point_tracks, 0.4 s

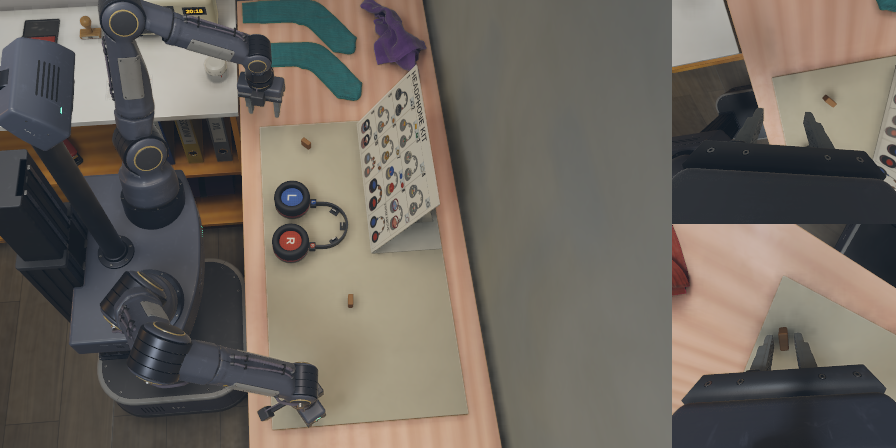R -72 418 1653, -1 45 89, -57 -74 36, 29. L -186 -296 1891, -1 44 90, 98 16 -7, 58. Base. Camera 1706, 1 -45 -90
0: (301.6, 394.8, 1.545)
1: (309.2, 416.3, 1.644)
2: (297.1, 398.3, 1.661)
10: (259.4, 80.3, 1.784)
11: (277.9, 111.3, 1.888)
12: (248.7, 106.8, 1.894)
base: (0.000, 0.000, 0.000)

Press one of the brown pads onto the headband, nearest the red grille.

0: (301.5, 394.8, 1.545)
1: (306.6, 412.5, 1.647)
2: (299.6, 402.1, 1.658)
10: (259.4, 80.3, 1.784)
11: (277.9, 111.2, 1.888)
12: (248.6, 106.7, 1.894)
